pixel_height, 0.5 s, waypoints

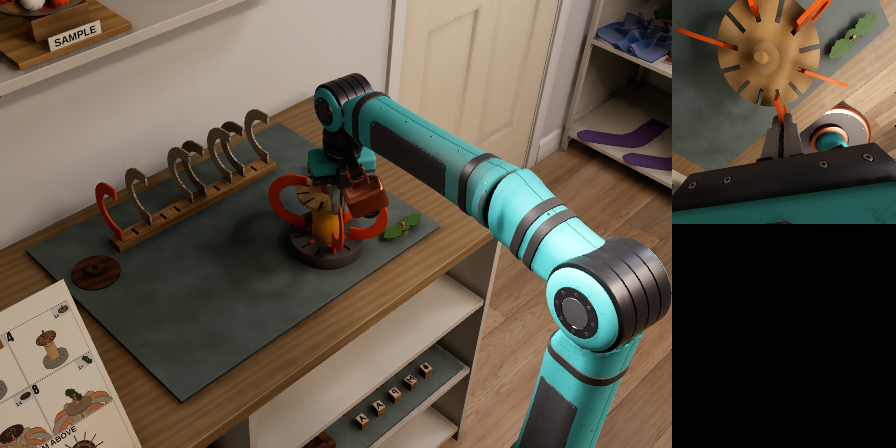R 37 1005 1212, -1 100 2, 97 1 23, 3. Base. Camera 1176, 2 65 76, 100 -3 0

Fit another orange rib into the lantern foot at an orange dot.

R337212155500500499497 B500500500
